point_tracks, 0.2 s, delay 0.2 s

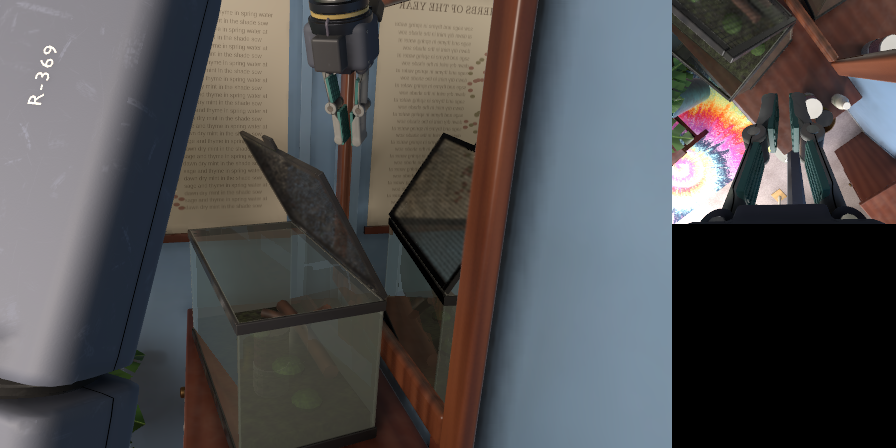R 18 -115 634, 10 80 60, 92 16 -36, 9. Camera 1342, 4 -96 -29
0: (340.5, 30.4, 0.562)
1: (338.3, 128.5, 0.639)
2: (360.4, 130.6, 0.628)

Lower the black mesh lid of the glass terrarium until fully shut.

0: (344.0, 71.7, 0.637)
1: (347.2, 149.5, 0.723)
2: (361.0, 150.9, 0.716)
